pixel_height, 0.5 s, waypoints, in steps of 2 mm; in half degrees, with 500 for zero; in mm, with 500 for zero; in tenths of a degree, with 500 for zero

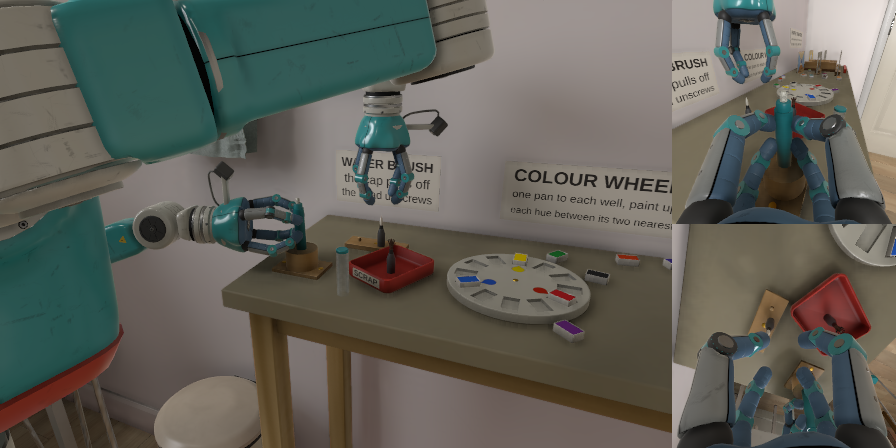R 68 219 731, 0 100 -1, -69 -1 -72, 42, tips 0 -27 123, 27 0 123, 0 28 123, -27 0 123. L -68 253 686, 100 1 -5, -3 -71 -71, 20, tips 0 16 122, 17 0 122, 0 -17 122, -17 0 122. Base. Camera 1187, -1 35 94, 100 3 0

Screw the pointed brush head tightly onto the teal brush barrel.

R378202472500476500499t500500500i500500500m500499500r500500500 L295224467500500500485t501481489i474505484m507521487r520505488 B500500500
